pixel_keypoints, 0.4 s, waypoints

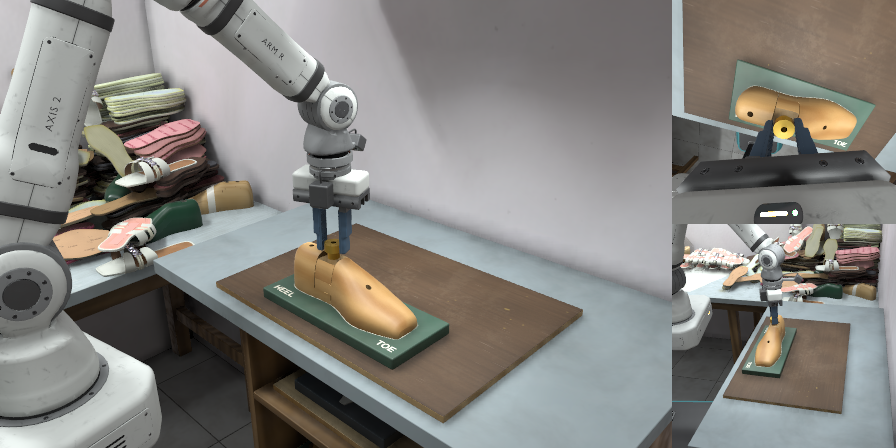R -4 31 1032, 4 92 40, 91 13 -39, 29. Camera 568, -4 -92 -40

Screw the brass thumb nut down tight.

R493421500484520509510534491
